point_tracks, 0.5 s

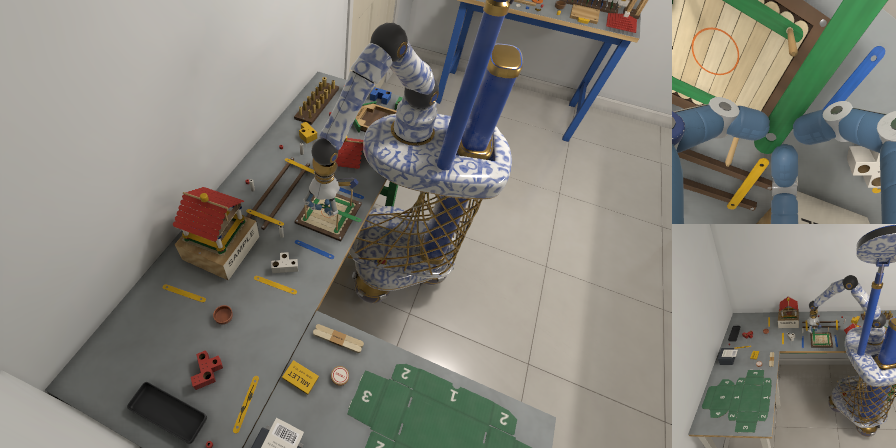R -38 -50 1358, -3 60 80, -42 72 -55, 17, tips 0 -19 133, 13 8 132, -13 8 131. Base. Camera 1183, 3 -60 -80
0: (323.6, 182.7, 1.261)
1: (325.8, 203.7, 1.368)
2: (320.8, 211.7, 1.347)
3: (0.000, -0.019, 0.133)
4: (0.013, 0.008, 0.132)
5: (-0.013, 0.008, 0.131)
base: (0.000, 0.000, 0.000)

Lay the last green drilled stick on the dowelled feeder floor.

0: (323.7, 187.6, 1.264)
1: (324.9, 210.0, 1.366)
2: (321.8, 214.9, 1.354)
3: (0.000, -0.017, 0.131)
4: (0.012, 0.006, 0.130)
5: (-0.012, 0.007, 0.130)
